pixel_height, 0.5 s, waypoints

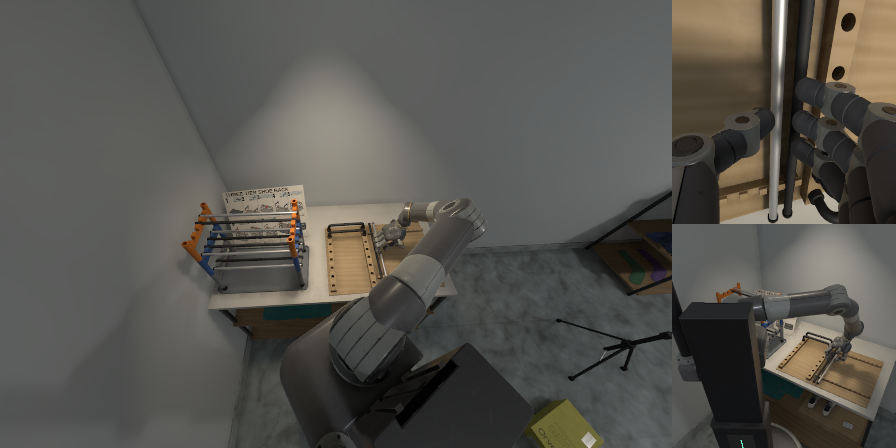R 246 992 667, -33 95 -3, -94 -33 -8, 15, tips 0 -20 176, 30 18 178, 0 18 178, -30 18 178. Base. Head -35 50. Camera 1060, 0 77 64, 100 0 0

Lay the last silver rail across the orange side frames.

R380249037500500500490t500506500i500495500m500495500r500496501 B500500500
